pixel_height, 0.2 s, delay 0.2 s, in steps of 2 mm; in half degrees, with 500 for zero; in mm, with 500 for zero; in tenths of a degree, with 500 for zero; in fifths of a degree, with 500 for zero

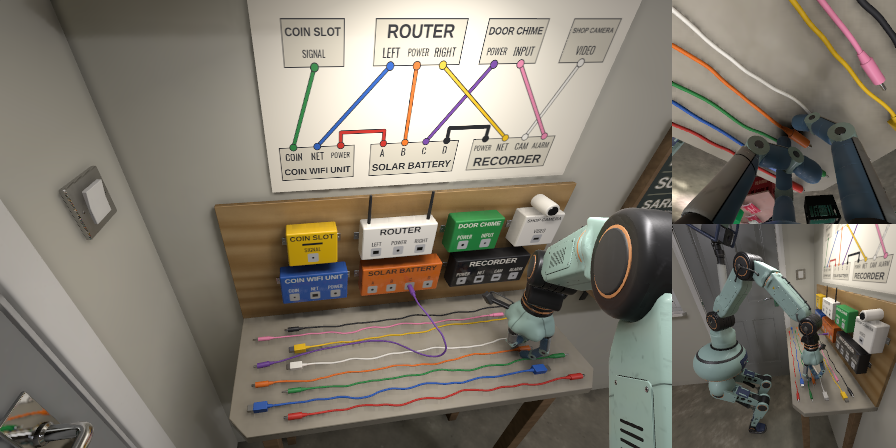R 430 654 436, 5 100 2, 94 -5 33, 28, tips 0 29 102, 17 9 146, -16 9 146. Base. Head -8 34. Camera 1428, 0 56 83, 100 0 0

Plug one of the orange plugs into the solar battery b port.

R514346388500500500502t500500500i499501501m498502501 E500501
